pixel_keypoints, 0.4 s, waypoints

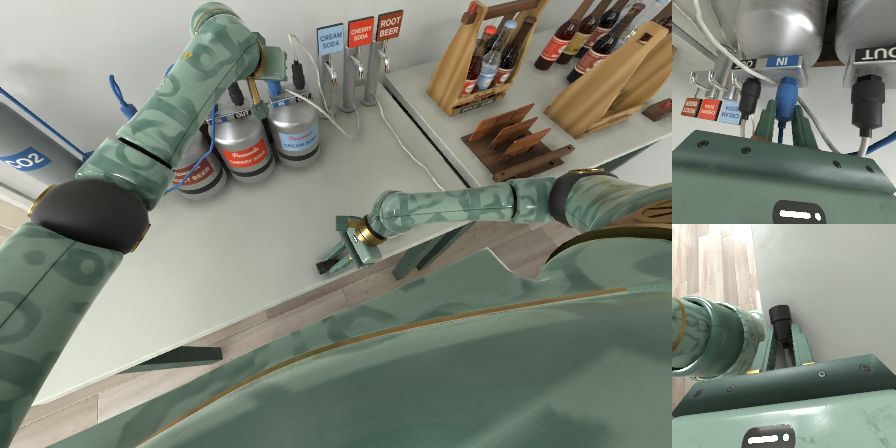R -8 95 602, -62 58 53, -40 -81 43, 22. L -144 -334 549, 7 -36 93, -100 -8 4, 22. Base. Camera 596, 0 -46 -89

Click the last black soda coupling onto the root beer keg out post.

R529516503497562510494550494 L418272548431290540444291541 B500500500
